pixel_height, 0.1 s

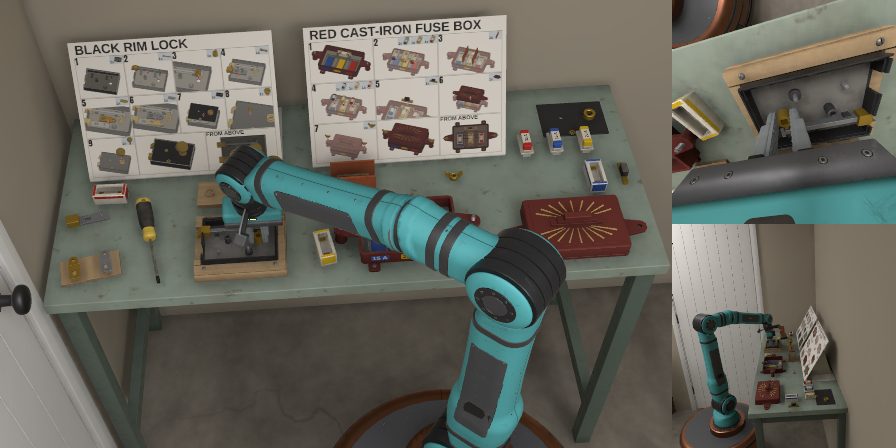R -213 1475 1142, 0 99 14, -100 0 -5, 17. Camera 1521, -3 78 62, 100 4 0

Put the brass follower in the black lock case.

R257235046499500500483
